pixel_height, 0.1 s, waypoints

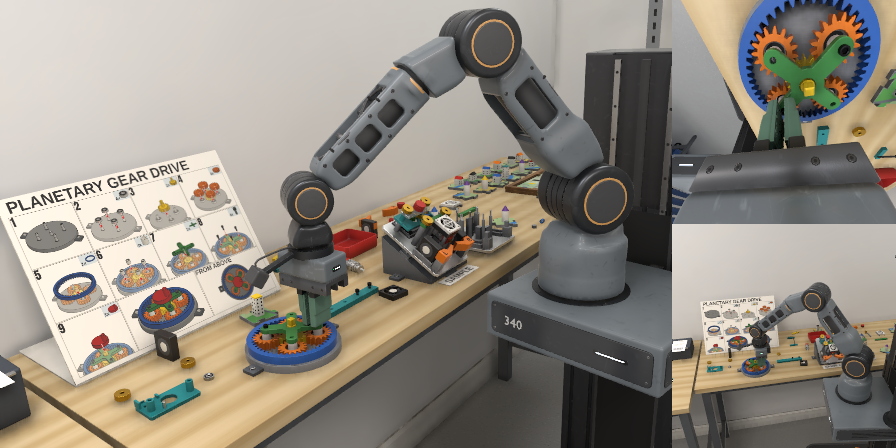R -59 426 915, 0 100 0, -77 0 63, 6. Base. Camera 482, -2 29 96, 100 7 0

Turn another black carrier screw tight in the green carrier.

R315314055500500500510 B500500500
